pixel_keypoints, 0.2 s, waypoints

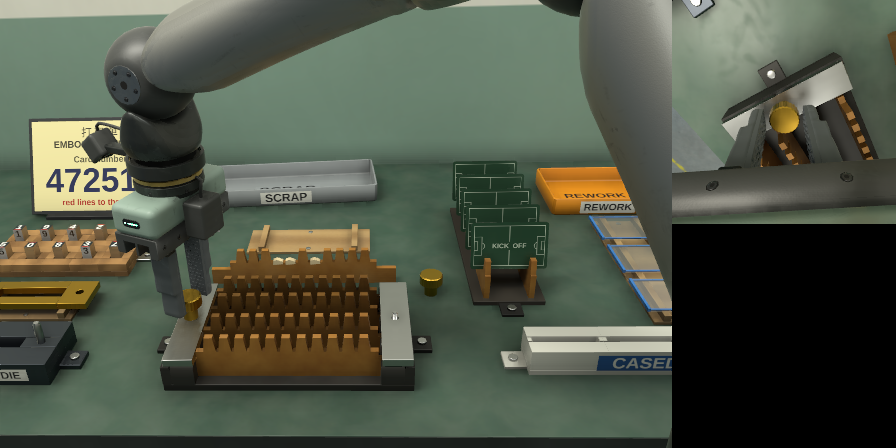R -149 69 675, 3 88 47, 44 -44 79, 33. Camera 1239, -3 -88 -47

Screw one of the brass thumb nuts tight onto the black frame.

R335440501348625497355582504
